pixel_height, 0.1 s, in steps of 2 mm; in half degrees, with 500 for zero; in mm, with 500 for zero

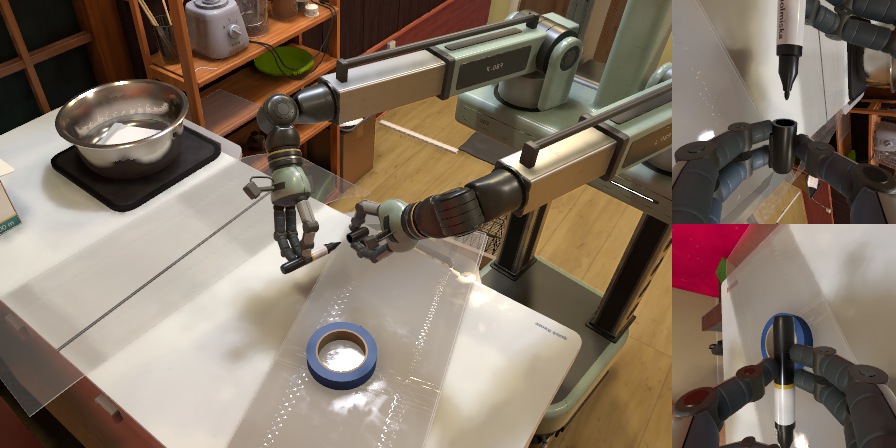R -61 706 692, 17 67 -72, -55 68 50, 9, tips 0 -13 144, 12 13 146, -12 14 147. L 40 724 757, -57 66 49, -36 -74 57, 12, tips 0 14 144, 12 -15 146, -12 -14 146. Camera 1706, 0 68 74, 100 0 0

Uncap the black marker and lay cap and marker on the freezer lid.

R299253500500500500491t500524487i500477488m500474487 L359233491500500500488t500473485i500522490m500522490
